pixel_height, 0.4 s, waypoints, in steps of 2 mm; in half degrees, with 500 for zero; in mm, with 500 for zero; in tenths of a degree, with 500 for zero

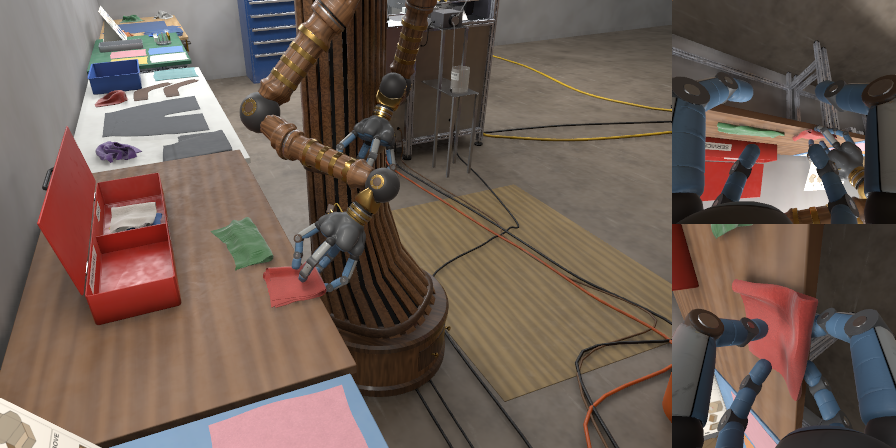R -90 725 991, -65 72 -24, 72 49 -49, 59, tips 0 -38 177, 41 0 177, 1 41 178, -36 0 177. L 51 640 1378, -38 81 -45, 91 42 -2, 99, tips 0 60 179, 59 0 179, 0 -59 179, -60 0 179. Base. Camera 1599, -2 51 86, 100 3 0

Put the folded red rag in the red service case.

R308272438500500500488t500504499i495500499m499492498r504500500 L359173479500500500501t500500500i500500500m500500500r499500500 B500500500
